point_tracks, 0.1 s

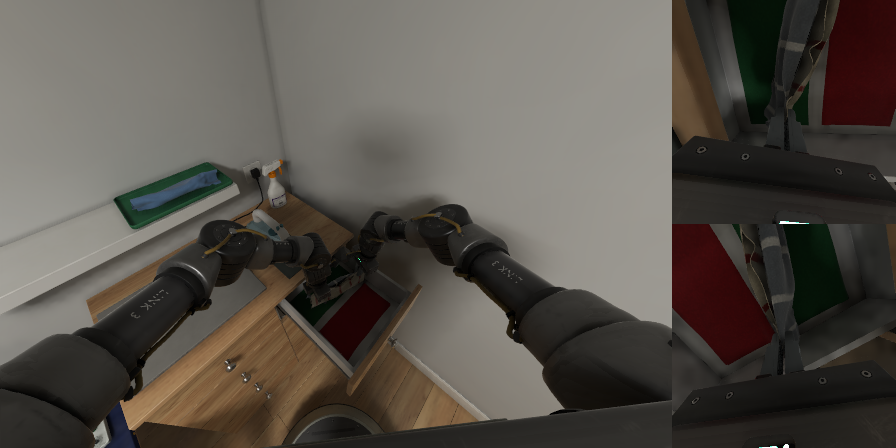R 89 191 894, -15 66 74, -52 -69 50, 5. L -68 256 828, -4 60 80, 52 69 -50, 3. Base. Head -5 45. Camera 1574, 0 -71 -71
0: (364.9, 254.2, 0.805)
1: (359.1, 273.3, 0.888)
2: (355.5, 268.3, 0.900)
10: (315.7, 279.0, 0.732)
11: (318.1, 294.9, 0.822)
12: (315.2, 289.6, 0.834)
base: (0.000, 0.000, 0.000)
head: (-0.087, 0.787)

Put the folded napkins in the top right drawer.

0: (367.3, 258.4, 0.804)
1: (360.3, 276.2, 0.890)
2: (356.9, 271.2, 0.901)
10: (318.2, 283.7, 0.732)
11: (319.9, 298.0, 0.824)
12: (316.9, 292.5, 0.835)
head: (-0.089, 0.787)
